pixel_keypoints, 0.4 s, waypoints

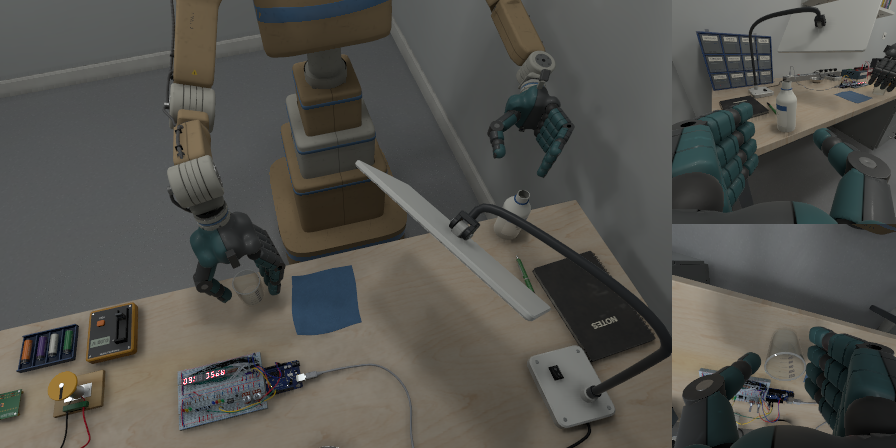R -187 119 901, 16 71 69, 88 -41 22, 67, tips 0 -48 180, 43 45 184, 14 45 184, -14 45 184, -43 45 184. L 443 -166 1026, -28 87 -40, -96 -22 19, 85, tips 0 57 181, 43 -54 184, 14 -54 184, -14 -54 184, -43 -54 184. Camera 875, -5 -55 -83

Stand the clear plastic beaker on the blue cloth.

R390525499392596501425572498t500508500i500491500m500491500r500492500l500491500 L691335500662387501712400499t500501500i500500500m500500500r500500500l500500500
